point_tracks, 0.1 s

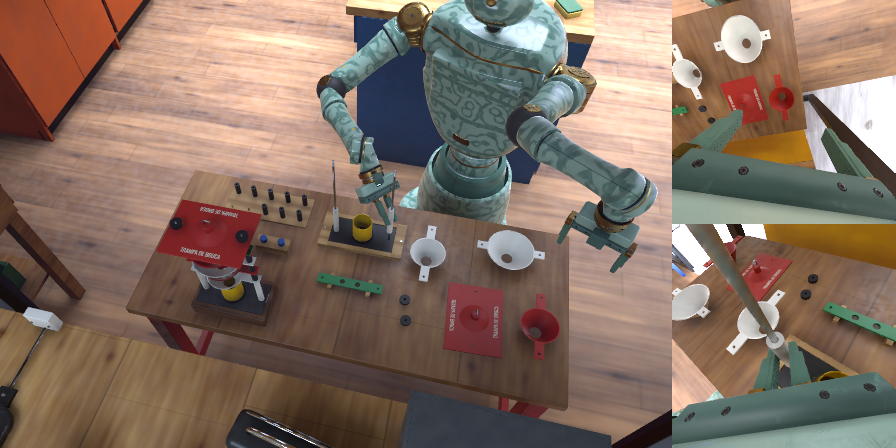R 153 -14 1520, 40 90 20, -85 44 -28, 14. L 548 61 1175, 3 57 82, 79 49 -37, 110. Base. Camera 1365, -3 -57 -82
0: (373.0, 179.2, 1.496)
1: (394.5, 215.5, 1.524)
2: (384.4, 220.8, 1.515)
10: (608.7, 219.3, 1.076)
11: (616.4, 266.7, 1.151)
12: (559.0, 236.0, 1.199)
base: (0.000, 0.000, 0.000)

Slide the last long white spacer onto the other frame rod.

0: (372.6, 185.8, 1.521)
1: (392.9, 221.8, 1.549)
2: (384.4, 226.3, 1.541)
10: (608.6, 219.3, 1.076)
11: (616.3, 266.7, 1.151)
12: (558.9, 236.0, 1.199)
